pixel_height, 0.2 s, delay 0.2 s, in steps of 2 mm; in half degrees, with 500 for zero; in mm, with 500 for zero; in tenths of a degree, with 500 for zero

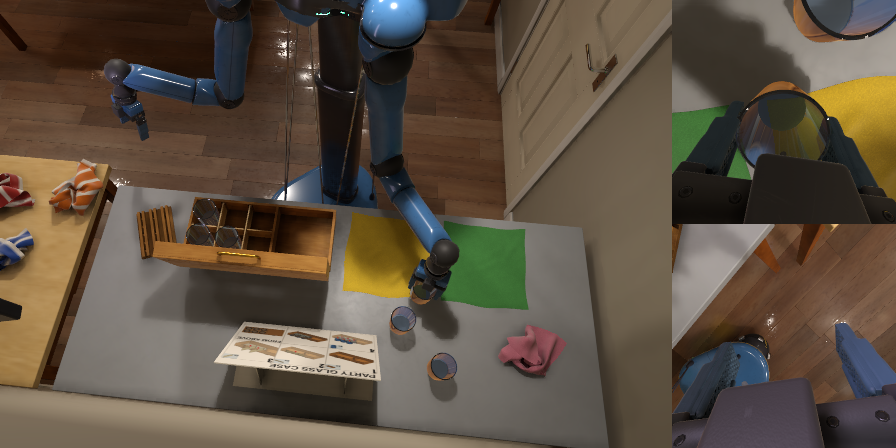R -675 1253 879, -16 97 -18, -75 0 66, 93. L 273 1358 353, -8 98 -18, -91 0 42, 74. Base. Camera 2255, 0 92 39, 100 0 0

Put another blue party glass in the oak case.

R133126501 L421285454500500500490 B500500500
